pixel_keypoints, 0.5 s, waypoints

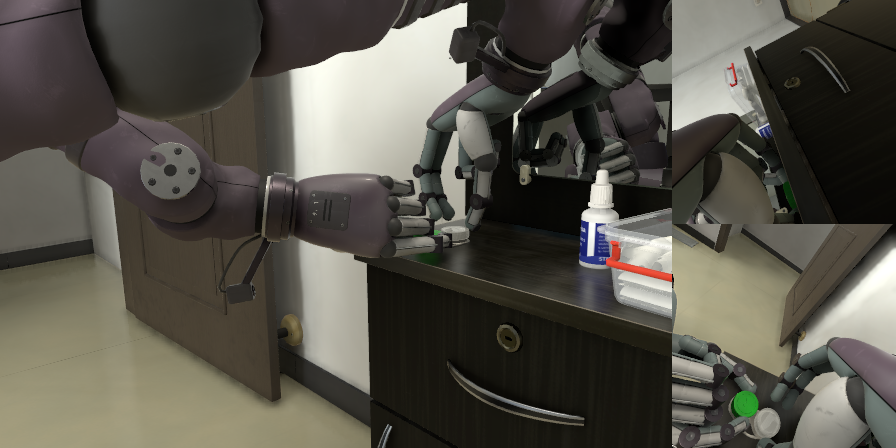R 129 -13 659, -1 98 22, -46 -20 87, 37, tips 15 15 140, 23 68 140, 6 68 141, -9 32 70, -22 32 63. L 94 12 651, 74 4 67, -66 -12 74, 12, tips 15 -22 139, 15 -61 141, 7 -38 65, -9 -36 57, -23 -36 52. Camera 789, -4 -98 -21

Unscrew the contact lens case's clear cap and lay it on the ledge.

R626334505636511501602494508t500500499i500500500m500500499r500500500l500500500 L505510500580514493594518507t501484496i501515495m500500500r500500500l500500500
